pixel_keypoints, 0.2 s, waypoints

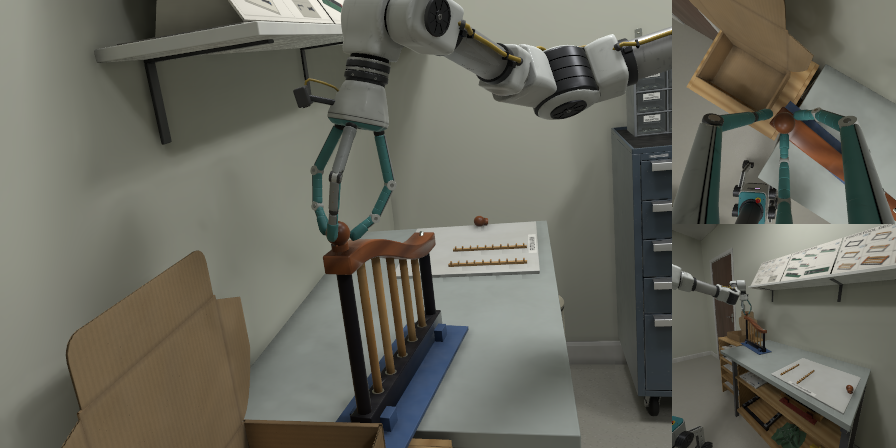R 2 9 865, -18 97 13, 25 -9 96, 36, tips 0 -26 199, 19 13 199, -20 12 198. Base. Camera 560, -14 -96 -25

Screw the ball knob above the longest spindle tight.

R517381501501514497502504504t500500500i503501500m500501501 B500500500
